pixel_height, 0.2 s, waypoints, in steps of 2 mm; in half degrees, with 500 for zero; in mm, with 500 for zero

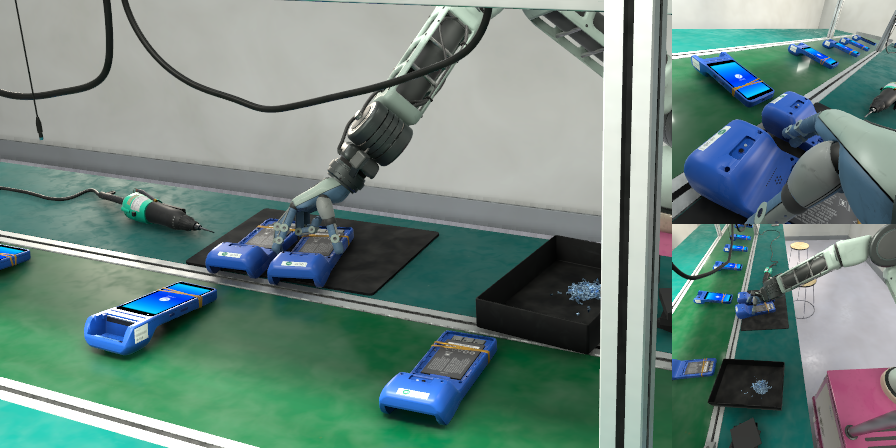R -101 706 1631, -12 86 -50, -98 -2 20, 81, tips 13 -10 103, 20 89 104, 5 87 106, -8 34 55, -18 33 50. Camera 1496, -3 38 92, 100 8 0

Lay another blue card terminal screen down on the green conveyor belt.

R305247395500498500500t500500500i500499500m501502500r500500499l500500500
